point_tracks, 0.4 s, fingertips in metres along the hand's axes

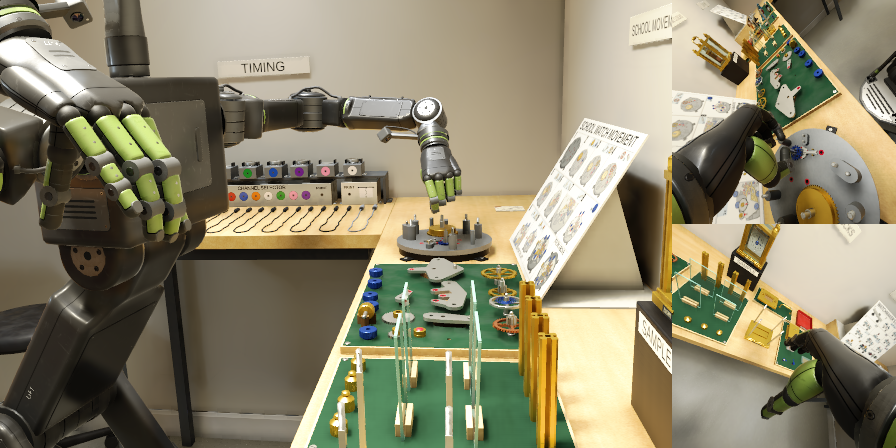R -173 -5 482, 5 98 22, 93 3 -36, 96, tips 15 -12 123, 21 106 124, 4 106 125, -13 107 122, -28 104 102. L 205 -21 1285, 13 98 16, 7 -17 98, 3, tips 17 -34 106, 19 -60 108, 6 -43 74, -9 -40 65, -21 -39 59. Base. Camera 344, -5 -98 -21
0: (88.3, 54.8, 0.456)
1: (50.9, 214.4, 0.503)
2: (172.9, 218.6, 0.462)
3 thumb: (0.015, -0.012, 0.123)
4 index: (0.021, 0.106, 0.124)
5 middle: (0.004, 0.106, 0.125)
6 ring: (-0.013, 0.107, 0.122)
7 little: (-0.028, 0.104, 0.102)
10: (429.1, 154.4, 1.266)
11: (434.6, 212.0, 1.297)
12: (435.6, 213.8, 1.274)
13 thumb: (0.017, -0.034, 0.106)
14 index: (0.019, -0.060, 0.108)
15 middle: (0.006, -0.043, 0.074)
16 ring: (-0.009, -0.040, 0.065)
17 little: (-0.021, -0.039, 0.059)
base: (0.000, 0.000, 0.000)

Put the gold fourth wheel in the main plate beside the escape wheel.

0: (88.1, 54.9, 0.456)
1: (50.7, 214.3, 0.503)
2: (172.7, 218.7, 0.462)
10: (429.1, 154.5, 1.266)
11: (433.4, 209.8, 1.327)
12: (436.9, 216.3, 1.244)
13 thumb: (0.018, 0.003, 0.126)
14 index: (0.021, -0.101, 0.125)
15 middle: (0.004, -0.083, 0.124)
16 ring: (-0.009, -0.040, 0.066)
17 little: (-0.022, -0.039, 0.058)
